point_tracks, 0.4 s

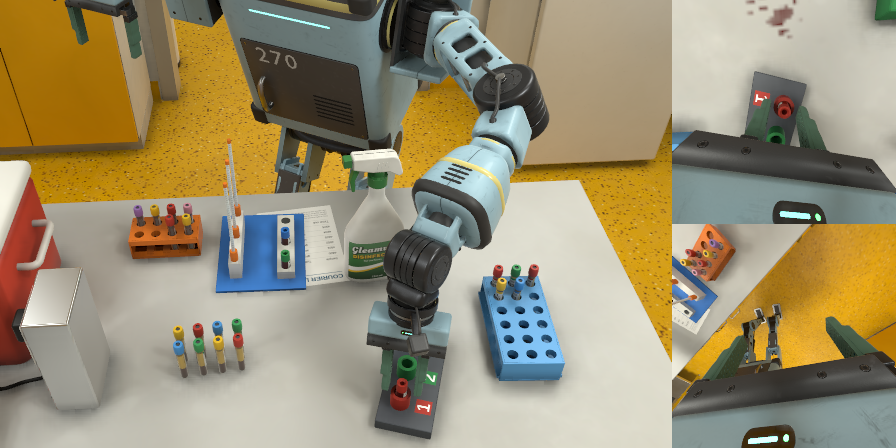R -417 -331 1334, 0 74 67, -91 -29 31, 110. L 97 233 1069, -6 88 46, -97 -15 17, 36. Base. Camera 960, 0 -74 -67
0: (93.3, -20.8, 1.253)
1: (136.8, 50.0, 1.314)
2: (79.3, 35.1, 1.354)
10: (409.9, 314.5, 1.013)
11: (382.4, 378.3, 1.073)
12: (420.5, 385.6, 1.064)
base: (0.000, 0.000, 0.000)

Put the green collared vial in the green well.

0: (93.2, -20.8, 1.253)
1: (136.8, 50.0, 1.314)
2: (79.3, 35.1, 1.354)
10: (401.4, 304.6, 0.990)
11: (373.8, 370.5, 1.050)
12: (412.6, 377.9, 1.041)
